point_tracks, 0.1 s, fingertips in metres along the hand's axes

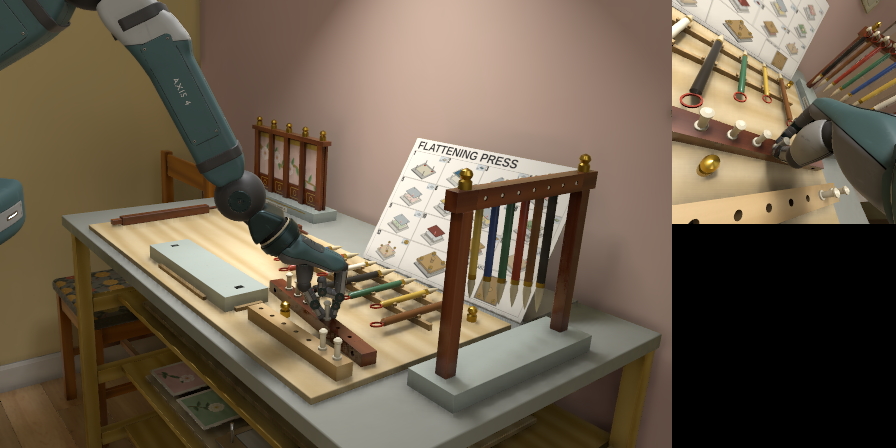R -17 140 1015, 6 95 30, 99 -10 9, 0, tips 15 40 123, 16 59 126, 6 45 62. Base. Camera 462, 5 -96 -28
0: (318.8, 239.5, 0.980)
1: (318.0, 310.5, 1.014)
2: (330.3, 309.1, 1.016)
3 thumb: (0.015, 0.040, 0.123)
4 index: (0.016, 0.059, 0.126)
5 middle: (0.006, 0.045, 0.062)
base: (0.000, 0.000, 0.000)

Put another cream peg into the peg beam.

0: (318.6, 239.0, 0.980)
1: (318.1, 310.0, 1.014)
2: (330.4, 308.6, 1.016)
3 thumb: (0.015, 0.038, 0.123)
4 index: (0.016, 0.061, 0.126)
